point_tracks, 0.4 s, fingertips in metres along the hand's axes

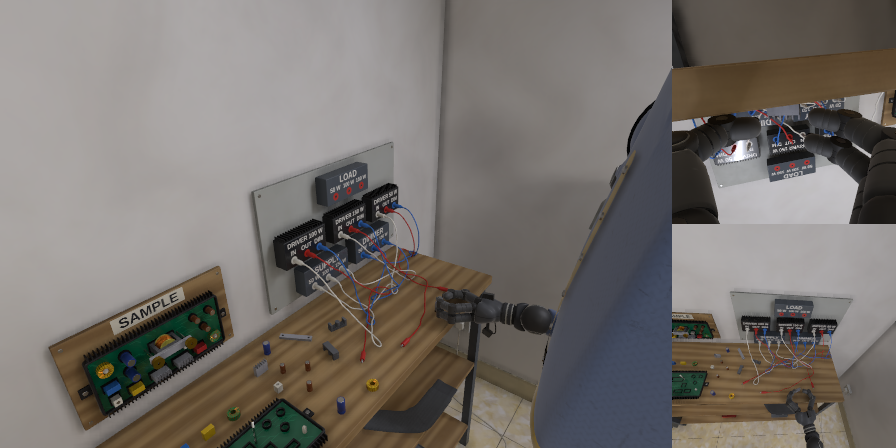R 316 230 1208, -85 -11 51, -52 22 -82, 46, tips 0 -35 159, 15 34 160, -15 33 160. Base. Camera 750, -6 -91 -40
0: (480.3, 307.3, 1.147)
1: (442.5, 294.8, 1.236)
2: (435.7, 303.0, 1.181)
3 thumb: (0.000, -0.035, 0.159)
4 index: (0.015, 0.034, 0.160)
5 middle: (-0.015, 0.033, 0.160)
base: (0.000, 0.000, 0.000)

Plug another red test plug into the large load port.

0: (487.3, 291.7, 1.109)
1: (450.5, 288.9, 1.209)
2: (441.8, 294.5, 1.157)
3 thumb: (0.000, -0.035, 0.158)
